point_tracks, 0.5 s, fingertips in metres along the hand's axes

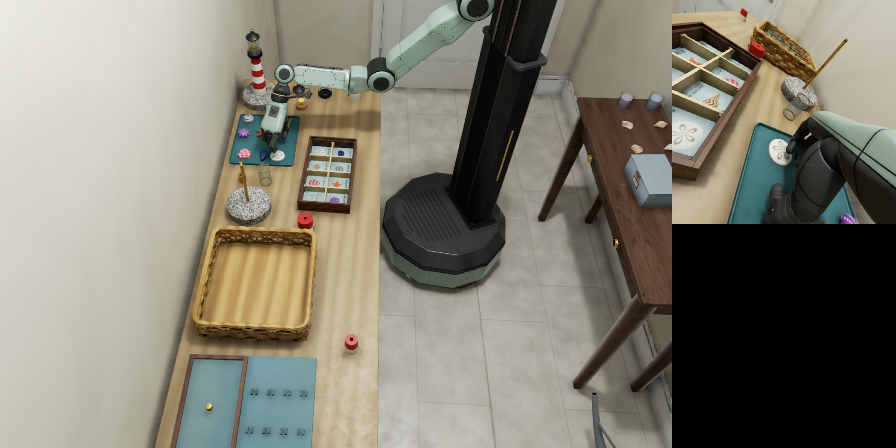R -210 -298 2138, 1 62 79, -38 73 -57, 33, tips 21 20 133, 21 92 135, 8 52 90, -13 48 80. Base. Camera 1522, 0 -62 -79
0: (275.9, 118.9, 2.043)
1: (281.9, 138.6, 2.153)
2: (275.6, 147.9, 2.123)
3 thumb: (0.021, 0.020, 0.133)
4 index: (0.021, 0.092, 0.135)
5 middle: (0.008, 0.052, 0.090)
6 ring: (-0.013, 0.048, 0.080)
base: (0.000, 0.000, 0.000)

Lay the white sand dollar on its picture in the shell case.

0: (272.8, 121.0, 2.024)
1: (280.6, 141.4, 2.132)
2: (270.9, 149.4, 2.106)
4 index: (0.021, 0.092, 0.134)
5 middle: (0.008, 0.052, 0.089)
